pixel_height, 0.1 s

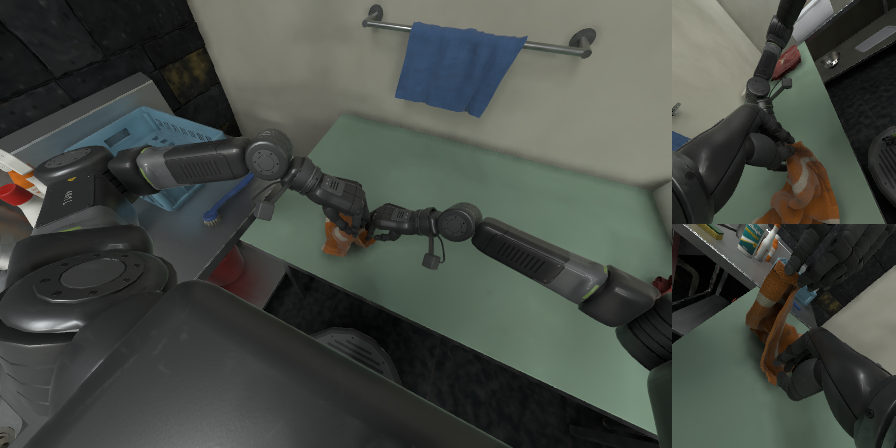R 95 529 311, -27 95 14, -85 -30 43, 5, tips 12 37 120, 25 57 128, 3 57 125, -13 58 122, -28 61 109. L 30 409 258, 25 97 -6, -94 26 22, 0, tips 17 -39 125, 24 -53 126, 3 -50 126, -13 -47 122, -27 -49 109. Base. Head 26 54. Camera 577, -1 83 55, 100 2 0

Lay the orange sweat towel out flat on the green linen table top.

R373236048502506503510t500494500i500506501m501504500r500504500l500504500 L352228168t502468485i495520491m502508495r500500500l500500500 B500500500
